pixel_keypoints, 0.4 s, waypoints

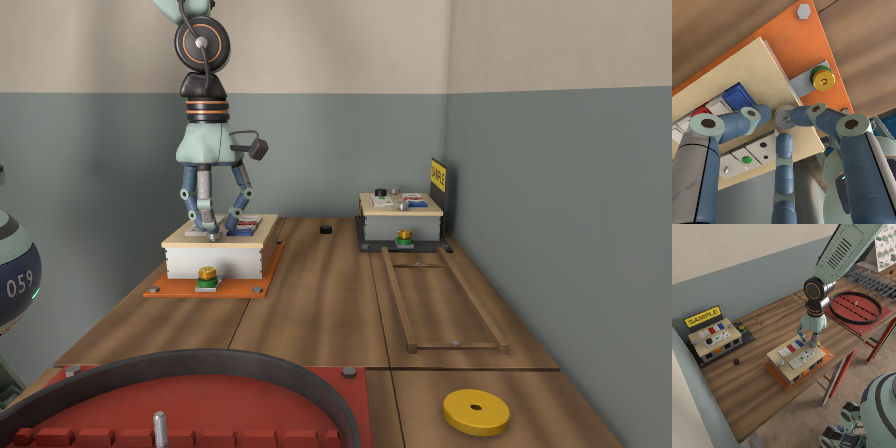R -182 -1 761, 0 97 25, -87 12 -48, 24, tips 0 -23 147, 15 7 144, -18 11 147. Base. Camera 271, 0 -97 -24

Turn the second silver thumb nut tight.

R374381495397499499360505491t500498500i509507504m498501500 B500500500
